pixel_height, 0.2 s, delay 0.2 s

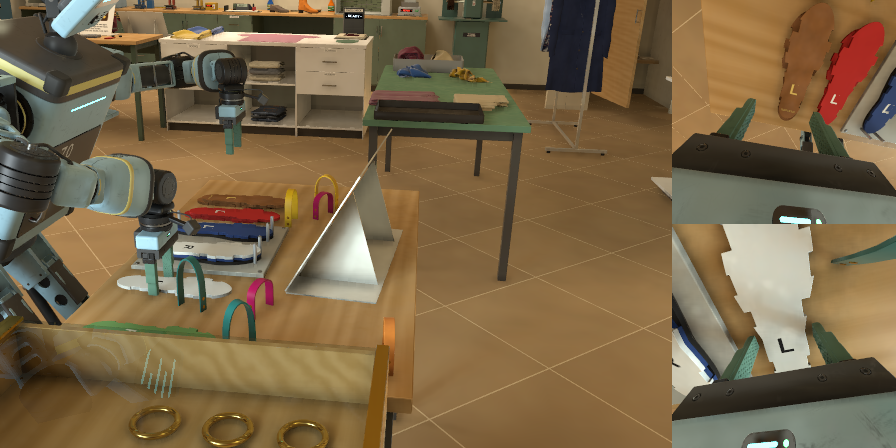R -357 623 1292, 0 100 0, -13 0 -99, 76. L -278 476 1855, 0 100 0, -11 0 -99, 76. Base. Camera 636, 1 35 93, 100 -2 0

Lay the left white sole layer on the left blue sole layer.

R160279013500500500469 L233145161 B500500500
